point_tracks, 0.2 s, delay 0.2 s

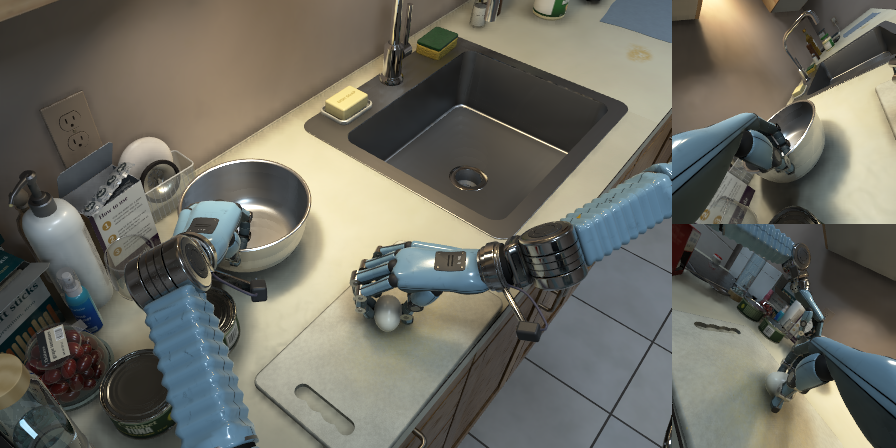R 79 127 831, -17 65 74, -96 -27 1, 39, tips 17 62 127, 25 118 128, 6 118 128, -11 113 122, -28 116 106. L -152 44 849, 0 62 78, -6 78 -62, 2, tips 18 -81 126, 25 -99 125, 6 -101 124, -11 -111 122, -28 -113 106. Camera 724, 0 -69 -73
0: (411.8, 260.7, 0.742)
1: (408.8, 315.5, 0.831)
2: (369.7, 304.6, 0.831)
3: (0.017, 0.062, 0.127)
4: (0.025, 0.118, 0.128)
5: (0.006, 0.118, 0.128)
6: (-0.011, 0.113, 0.122)
7: (-0.028, 0.116, 0.106)
10: (220.3, 199.8, 0.755)
11: (231.8, 258.5, 0.842)
12: (234.3, 246.3, 0.856)
13: (0.018, -0.081, 0.126)
14: (0.025, -0.099, 0.125)
15: (0.006, -0.101, 0.124)
16: (-0.011, -0.111, 0.122)
17: (-0.028, -0.113, 0.106)

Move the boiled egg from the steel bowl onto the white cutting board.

0: (411.8, 259.8, 0.742)
1: (413.1, 315.9, 0.830)
2: (365.5, 302.8, 0.831)
3: (0.017, 0.051, 0.128)
4: (0.025, 0.128, 0.129)
5: (0.006, 0.128, 0.129)
6: (-0.011, 0.126, 0.123)
7: (-0.028, 0.126, 0.108)
10: (220.0, 198.7, 0.754)
11: (231.6, 257.2, 0.841)
12: (233.9, 246.1, 0.854)
13: (0.018, -0.082, 0.126)
14: (0.025, -0.098, 0.125)
15: (0.006, -0.100, 0.124)
